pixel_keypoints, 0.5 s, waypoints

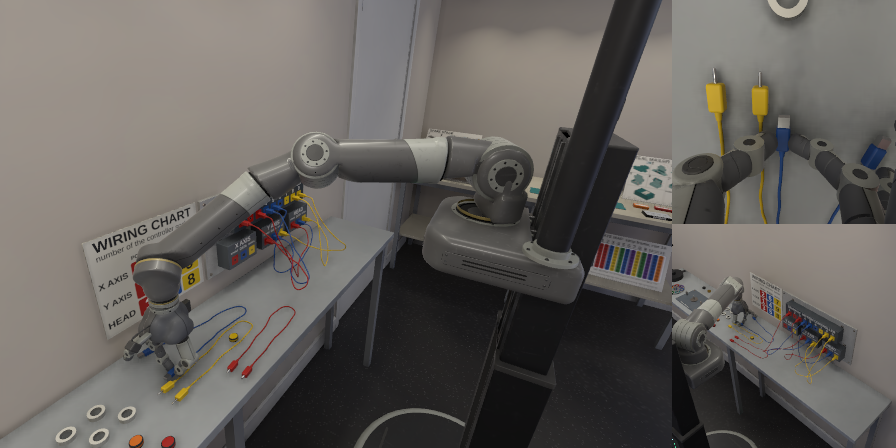R -390 338 851, -9 90 42, -91 -24 33, 10, tips 0 -19 175, 30 112 167, 0 14 178, -30 110 168. Base. Camera 1523, 6 -91 -41

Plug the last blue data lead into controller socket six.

R331636488339698491333693487t500507498i500486508m500487495r500489506 B500500500
